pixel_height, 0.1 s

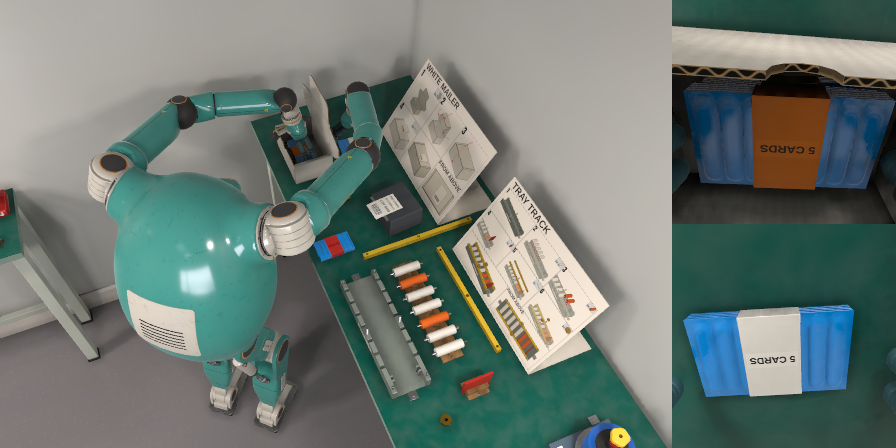R 22 1571 1486, -5 98 18, -97 -1 -23, 124, tips 0 -71 145, 12 70 147, -12 70 147. L -136 1563 1438, 18 98 9, -39 -1 92, 118, tips 0 69 146, 12 -67 147, -12 -67 147. Base. Camera 1614, -2 81 59, 100 2 0

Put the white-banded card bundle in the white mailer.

R353137042500500500499t500500500i500500500m500500500 L304146053500500500499t500499500i500500500m500500500 B500500500
